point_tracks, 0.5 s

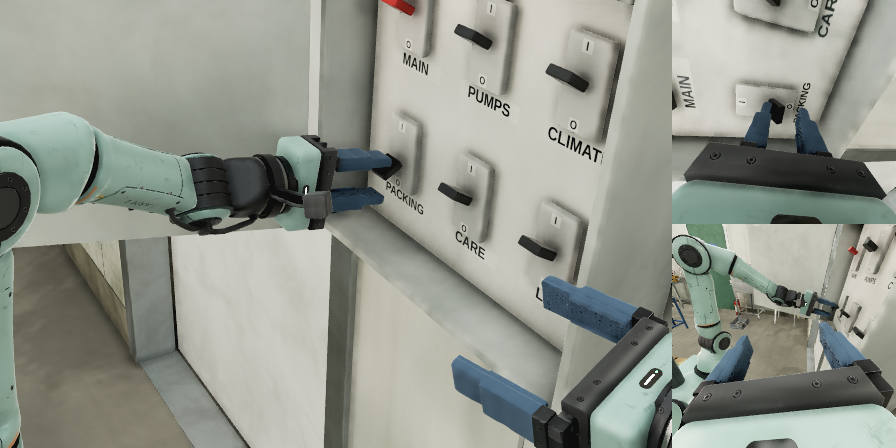R 132 82 635, -67 -33 67, 72 -51 47, 94. L 43 -54 1014, 83 -9 55, -17 90 41, 36. Camera 1653, 3 -87 -49
0: (667.0, 413.4, 0.555)
1: (464.6, 382.4, 0.608)
2: (561.8, 292.7, 0.662)
10: (282.9, 183.6, 0.948)
11: (367.4, 198.5, 1.025)
12: (376.4, 154.5, 1.002)

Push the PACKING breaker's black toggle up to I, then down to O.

0: (668.0, 412.2, 0.556)
1: (465.7, 381.4, 0.609)
2: (562.7, 291.9, 0.662)
10: (283.8, 185.8, 0.950)
11: (368.0, 200.4, 1.027)
12: (377.0, 156.5, 1.004)
